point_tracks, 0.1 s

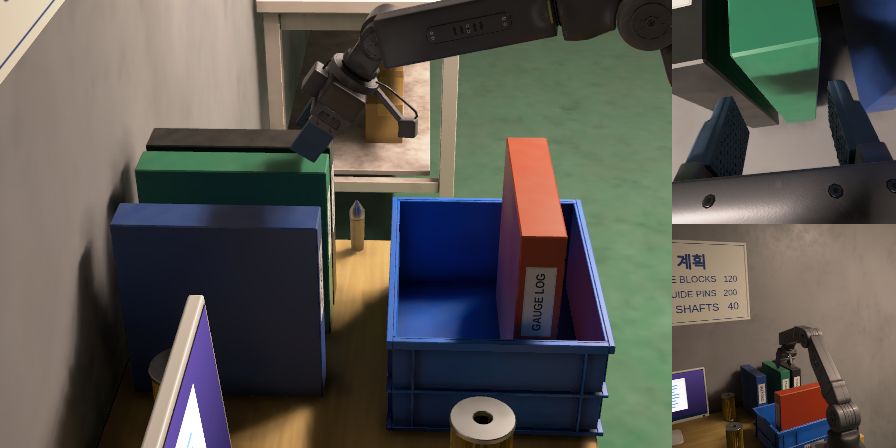R -36 -119 1509, -54 70 47, -7 52 -85, 61. Camera 1004, -2 -85 -53
0: (357.2, 67.0, 1.452)
1: (310.9, 121.4, 1.543)
2: (305.5, 148.9, 1.474)

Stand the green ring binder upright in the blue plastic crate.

0: (336.1, 70.3, 1.455)
1: (291.1, 124.4, 1.546)
2: (284.8, 152.0, 1.477)
